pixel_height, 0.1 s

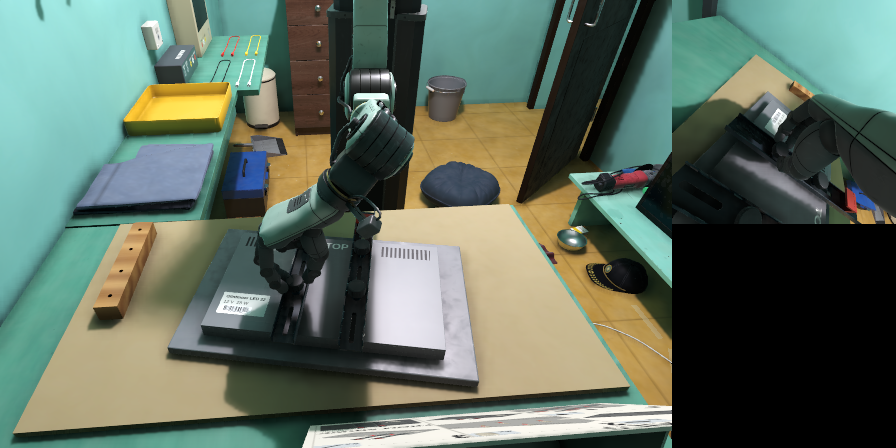R -71 491 475, 0 100 0, -100 0 6, 19, tips 10 37 147, 32 74 150, 7 76 150, -13 49 70. Base. Camera 595, -1 62 78, 100 1 0

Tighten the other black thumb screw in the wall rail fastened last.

R294278104500486500509t503494500i500506500m500506500r500499503 B500500500
